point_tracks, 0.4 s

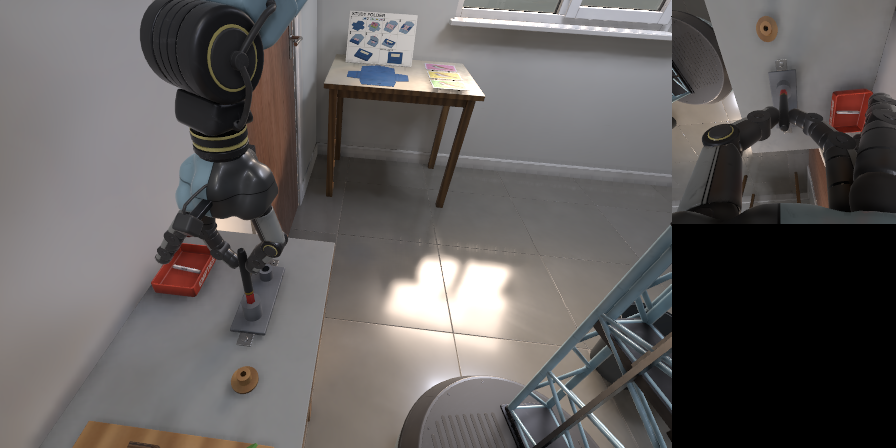R -137 50 489, -5 76 64, -97 -20 16, 8, tips 0 -17 176, 30 109 170, 0 15 178, -30 109 169. Camera 1353, 4 -77 -64
0: (229.2, 189.2, 0.412)
1: (250.4, 259.0, 0.487)
2: (232.9, 254.9, 0.491)
3: (0.000, -0.017, 0.176)
4: (0.030, 0.109, 0.170)
5: (0.000, 0.015, 0.178)
6: (-0.030, 0.109, 0.169)

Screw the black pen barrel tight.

0: (229.0, 189.1, 0.412)
1: (244.6, 261.0, 0.483)
2: (238.7, 252.9, 0.495)
3: (0.000, 0.000, 0.168)
4: (0.030, 0.103, 0.173)
5: (0.000, -0.011, 0.166)
6: (-0.030, 0.100, 0.174)
